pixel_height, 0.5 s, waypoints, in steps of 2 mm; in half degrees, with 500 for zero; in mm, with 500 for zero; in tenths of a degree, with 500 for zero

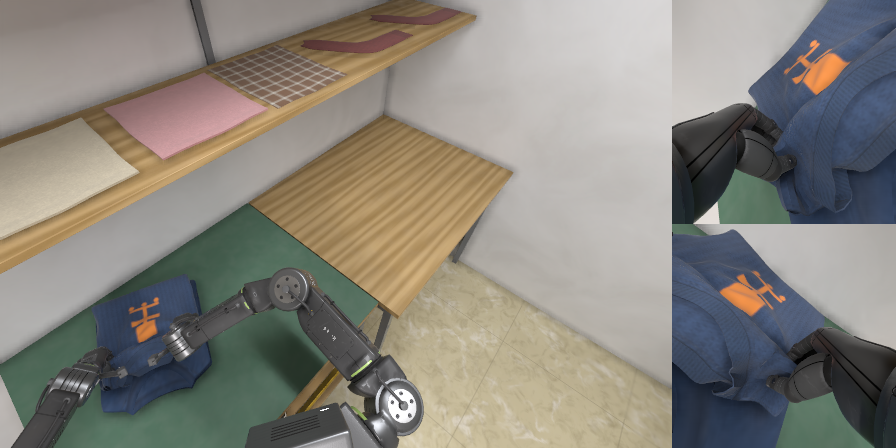R -409 921 367, -6 100 1, -49 -4 87, 6, tips 19 33 104, 16 54 106, 3 50 104, -11 46 101, -23 47 92. L -585 920 278, -6 100 1, 49 4 -87, 6, tips 12 -33 103, 16 -52 105, 3 -50 105, -11 -48 103, -23 -47 92. Base. Camera 1766, 2 75 66, 100 -2 0

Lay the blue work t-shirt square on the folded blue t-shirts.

R187335421500500500494t497523489i500483494m500494497r500499500l500500500 L111366422500500500494t503477489i500515494m501506498r501501499l500500500 B500500500
